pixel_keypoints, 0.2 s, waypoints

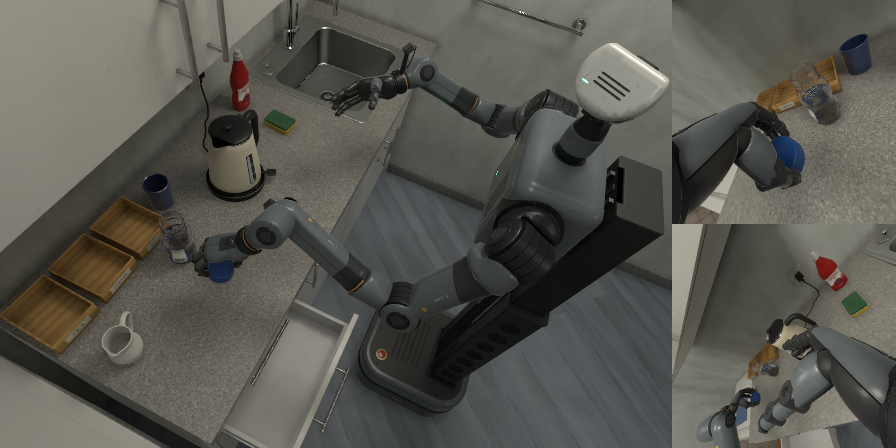R 45 -317 1083, -53 71 -46, -80 -23 55, 96, tips 17 -13 122, 29 106 124, 6 107 125, -18 107 121. L -276 92 991, -22 55 81, 97 7 22, 54, tips 16 -12 124, 26 -79 125, 6 -86 124, -16 -79 121. Camera 1950, 12 -55 -82

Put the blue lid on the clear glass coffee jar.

R538283500 L379492470389536471364530473t504459488i498524494m500515497r501507499
